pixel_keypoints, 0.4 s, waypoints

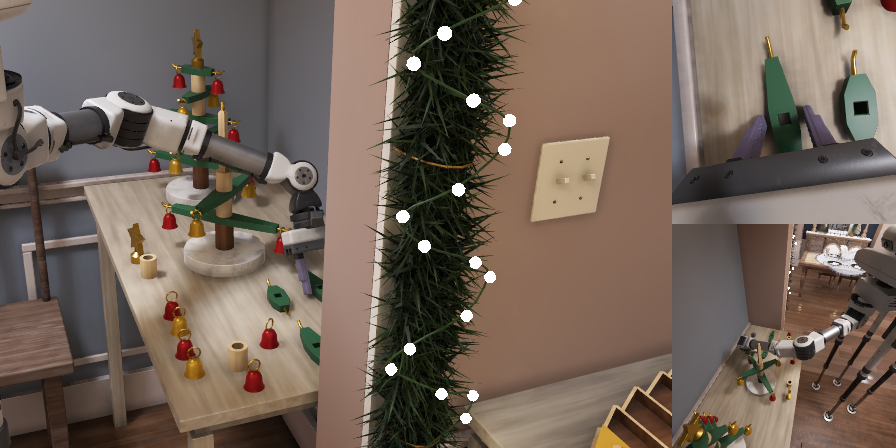R -31 125 1629, 19 98 -2, -87 16 -46, 52. Base. Camera 800, 4 -91 -41

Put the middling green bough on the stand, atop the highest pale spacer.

R473504500490588495477593506 B500500500
